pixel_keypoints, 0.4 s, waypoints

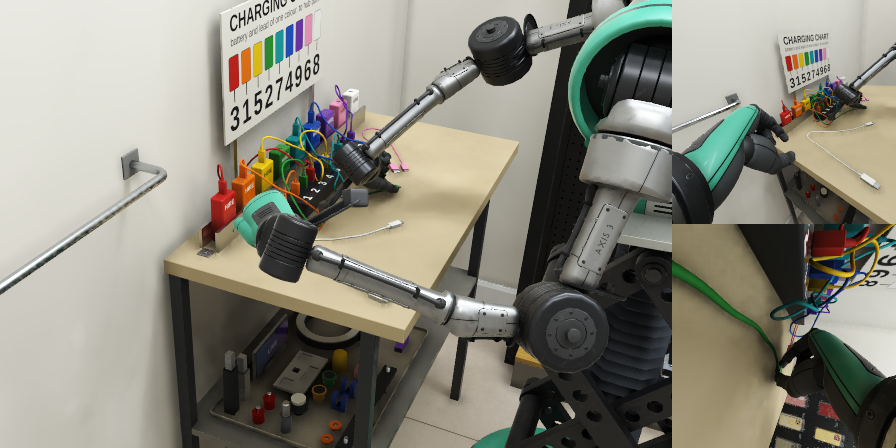R 108 -77 1616, 67 36 65, -44 -51 74, 1, tips 14 36 124, 16 58 125, 6 44 66, -10 41 58, -22 41 53. L -66 17 1134, 16 39 91, 53 74 -41, 8, tips 15 -31 125, 15 -64 125, 6 -44 74, -10 -40 66, -21 -39 60. Base. Camera 744, 4 -87 -50

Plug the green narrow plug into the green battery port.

R514400497555440499551434496t504515495i503485494m500501497r500501499l500501498 L432464501457527501447506501t500499500i500501500m500500500r500500499l500500500 B500500500
